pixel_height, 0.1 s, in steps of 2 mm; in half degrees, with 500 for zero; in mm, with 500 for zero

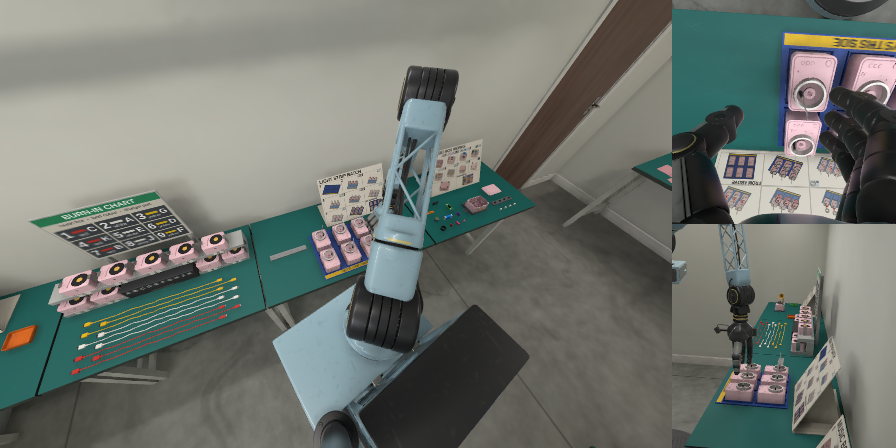R 244 955 700, 0 100 1, -93 0 -38, 97, tips 0 -61 176, 30 59 179, 0 60 179, -30 59 178. Camera 1935, 0 80 60, 100 0 0

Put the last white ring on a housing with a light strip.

R392222500500500500514t500492500i500506500m500506500r500506500
